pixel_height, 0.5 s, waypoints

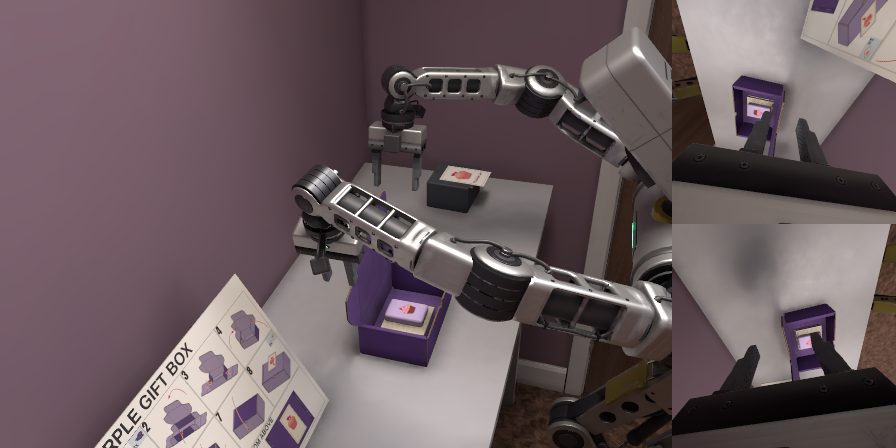R 75 722 1239, -6 98 -17, 93 0 -36, 72. L -45 718 928, 9 97 24, -93 0 36, 36. Base. Camera 960, -4 55 83, 100 7 0

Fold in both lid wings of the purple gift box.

R394212169500500500458 L345299172500500500494 B500500500
